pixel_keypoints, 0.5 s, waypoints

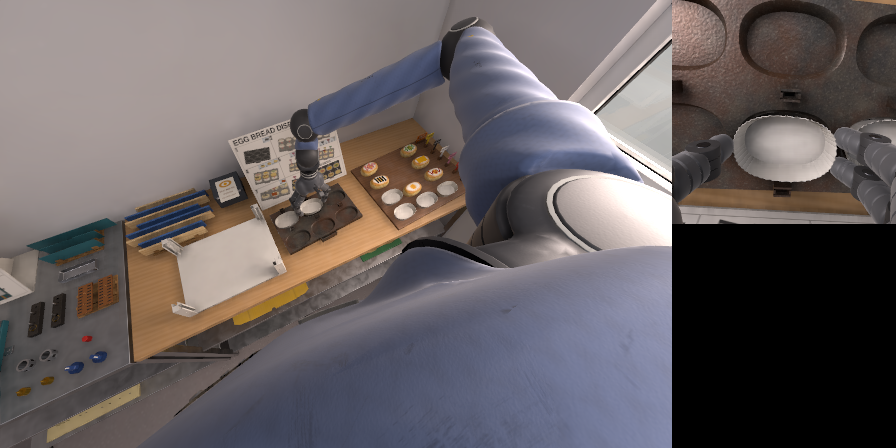R -102 -82 976, -4 52 85, -85 44 -30, 92, tips 0 -59 177, 15 56 178, -15 56 178. Base. Head -31 60. Camera 856, 0 -49 -87

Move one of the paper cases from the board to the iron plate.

R473442505487461507462479503t500496500i500504500m500503500 B500500500
